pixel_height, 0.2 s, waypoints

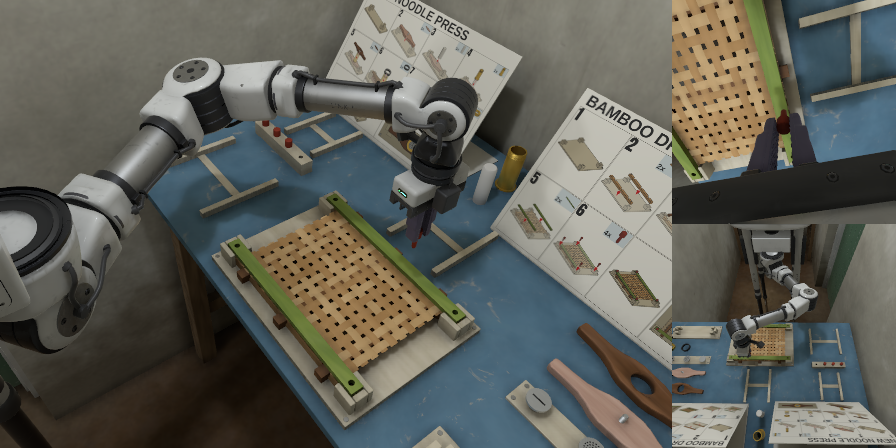R 171 610 601, 0 100 0, 79 0 61, 14. Base. Camera 739, 5 71 70, 100 -7 0

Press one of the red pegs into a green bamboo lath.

R441254125500500500486 B500500500
